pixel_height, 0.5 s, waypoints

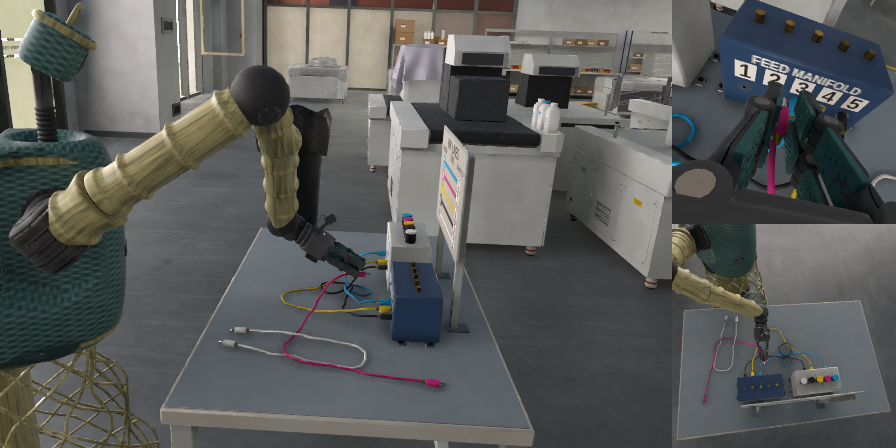R 72 584 1481, 86 51 -4, -4 0 -100, 14. Base. Camera 726, 1 30 95, 100 -3 0

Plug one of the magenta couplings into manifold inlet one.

R368277081500500500486 B500500500
